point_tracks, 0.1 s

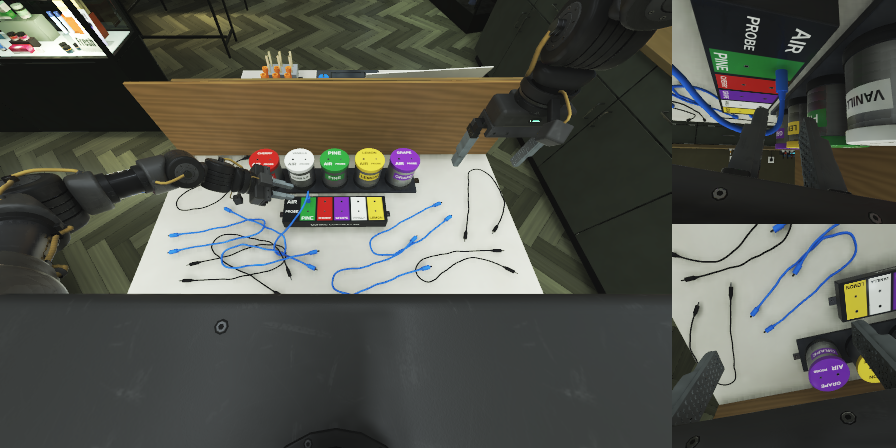R 301 -129 445, 0 46 89, -100 0 0, 110. L -150 -104 718, 76 11 64, -12 -94 30, 27. Base. Head 0 63. Camera 709, 0 -46 -89
0: (534.5, 101.2, 0.338)
1: (519.4, 158.1, 0.445)
2: (453.9, 158.0, 0.445)
10: (250.9, 182.3, 0.641)
11: (287.9, 184.1, 0.725)
12: (288.8, 197.4, 0.711)
base: (0.000, 0.000, 0.000)
head: (0.000, 1.097)

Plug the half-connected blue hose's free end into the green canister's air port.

0: (534.6, 101.3, 0.339)
1: (519.4, 158.1, 0.445)
2: (454.0, 158.0, 0.445)
10: (240.7, 179.1, 0.624)
11: (279.4, 183.3, 0.710)
12: (277.3, 197.8, 0.705)
